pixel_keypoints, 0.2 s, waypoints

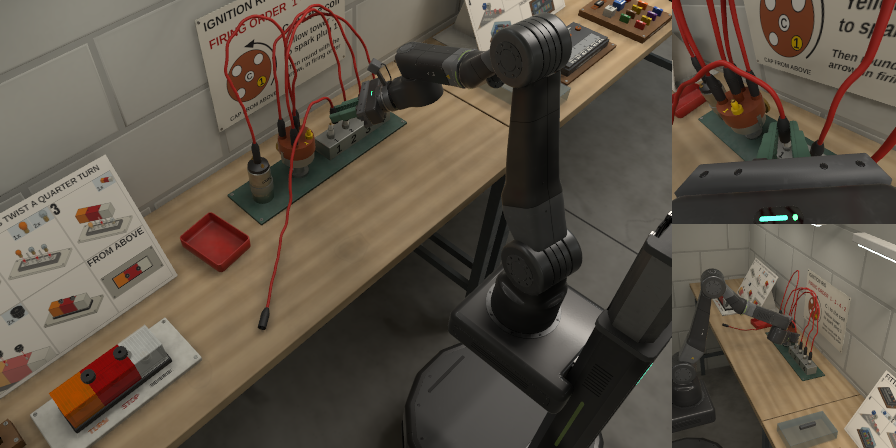R 1 -263 1508, -87 20 46, 14 -79 60, 16. Base. Camera 1118, -3 -64 -77

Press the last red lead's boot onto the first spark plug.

R543317506496337506498329500 B500500500
